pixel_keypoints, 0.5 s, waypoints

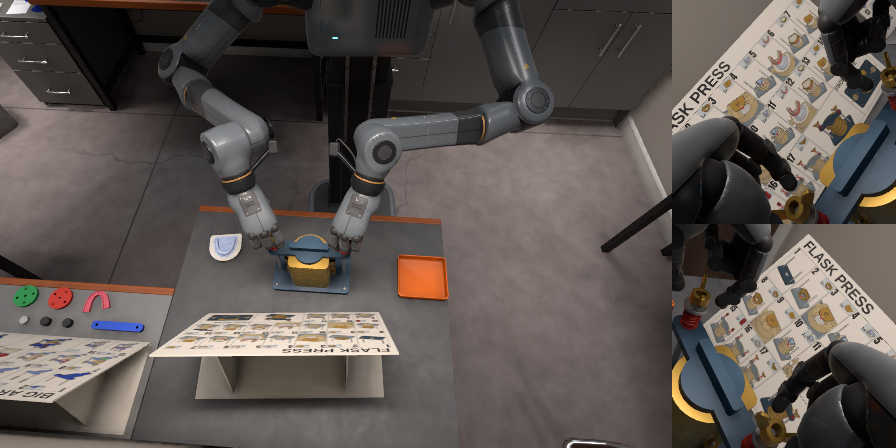R -144 27 827, 1 50 87, 43 78 -45, 19, tips 17 22 124, 26 70 125, 6 44 75, -13 41 67. L 21 33 817, 0 51 86, 41 -79 46, 19, tips 17 -21 124, 25 -68 125, 6 -44 75, -13 -40 67. Base. Camera 926, 0 -50 -86

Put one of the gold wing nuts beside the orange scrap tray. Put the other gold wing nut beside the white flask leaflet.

R423473501431508498437524503t500507500i500492500m500500499r500500500 L510478507511515503506530510t500493500i500509500m500500499r500500500 B500500500
